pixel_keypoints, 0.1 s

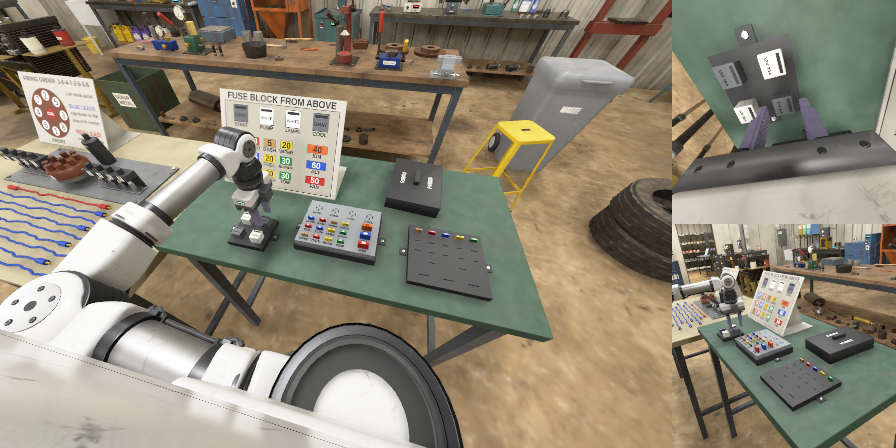R -211 -25 647, 0 63 77, 25 -75 61, 43. Base. Camera 541, 0 -64 -77

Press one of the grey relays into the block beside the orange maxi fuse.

R416445520
